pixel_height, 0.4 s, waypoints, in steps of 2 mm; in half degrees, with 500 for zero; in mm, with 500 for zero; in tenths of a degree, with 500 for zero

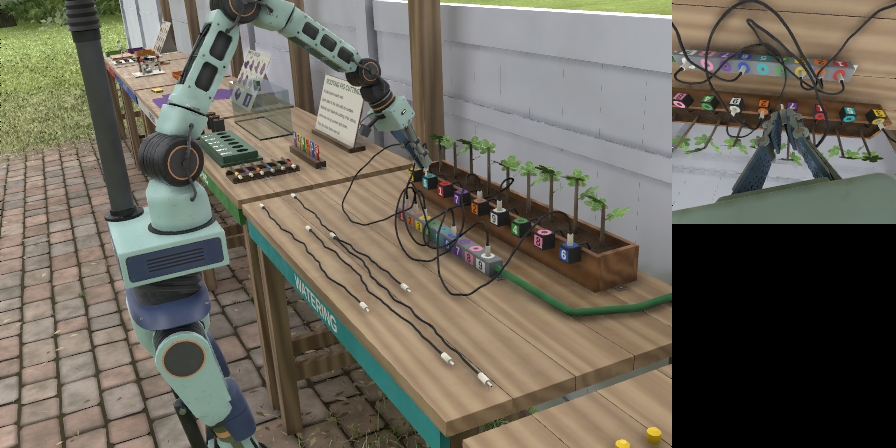R 175 520 1751, 48 86 15, -60 20 77, 10. Base. Camera 1595, -3 36 93, 100 9 0

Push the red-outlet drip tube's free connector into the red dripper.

R431159518534525484490
